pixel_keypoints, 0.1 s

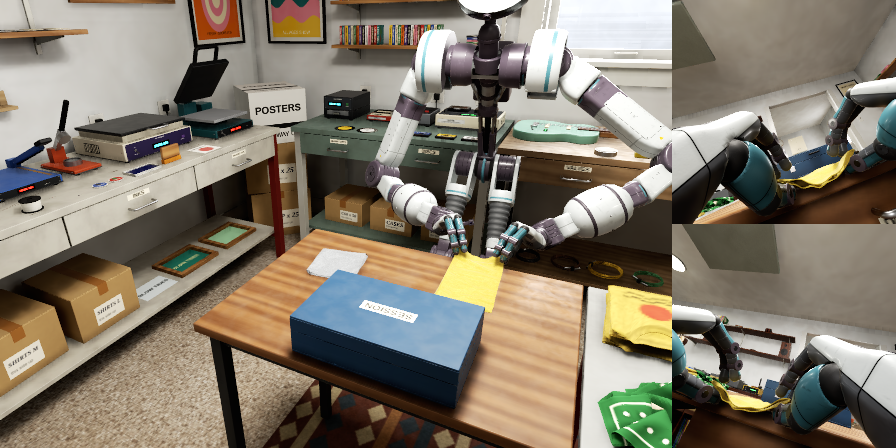R 364 78 1328, 7 76 -65, -24 -62 -75, 11, tips 22 42 154, 30 74 155, 6 73 155. L 464 95 1285, -69 65 -31, 24 62 75, 18, tips 21 -38 153, 30 -78 154, 6 -75 154. Base. Camera 1456, -2 -91 -42

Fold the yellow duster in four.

R613493502623542499623536505t499506500i500494500m500494500 L686507502662553499662545504t500496500i500504500m500505500 B500500500
